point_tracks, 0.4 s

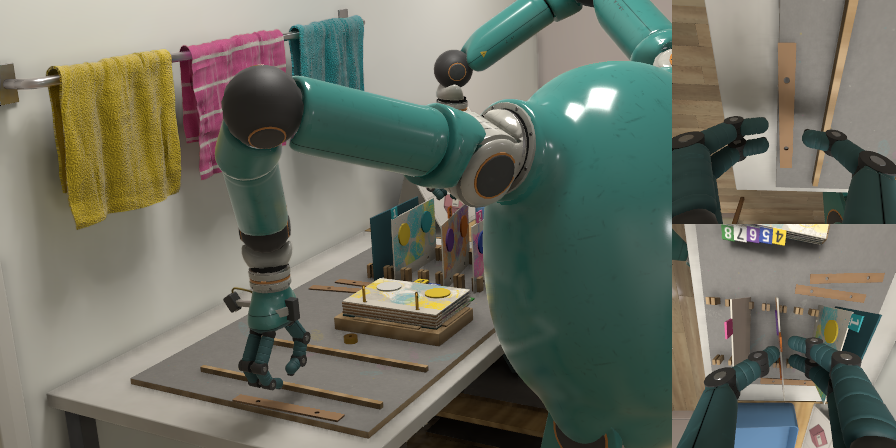R 216 -64 1930, -1 96 29, -92 -12 36, 9, tips 0 -13 145, 12 13 147, -12 12 147. L -80 231 1466, 9 96 26, 55 -26 80, 32, tips 0 27 130, 12 -23 131, -12 -22 131. Base. Camera 655, -7 -96 -26
0: (449.7, 128.7, 1.895)
1: (454.1, 190.7, 1.925)
2: (439.8, 189.1, 1.935)
3: (0.000, -0.013, 0.145)
4: (0.012, 0.013, 0.147)
5: (-0.012, 0.012, 0.147)
10: (271.9, 303.1, 1.435)
11: (290.6, 373.5, 1.487)
12: (269.5, 387.3, 1.446)
13: (0.000, 0.027, 0.130)
14: (0.012, -0.023, 0.131)
15: (-0.012, -0.022, 0.131)
base: (0.000, 0.000, 0.000)

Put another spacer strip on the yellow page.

0: (449.8, 128.7, 1.895)
1: (454.3, 190.7, 1.924)
2: (439.7, 189.1, 1.935)
3: (0.000, -0.014, 0.145)
10: (271.7, 303.1, 1.435)
11: (289.3, 374.2, 1.484)
12: (270.6, 386.5, 1.447)
13: (0.000, 0.022, 0.129)
14: (0.012, -0.021, 0.131)
15: (-0.012, -0.020, 0.130)
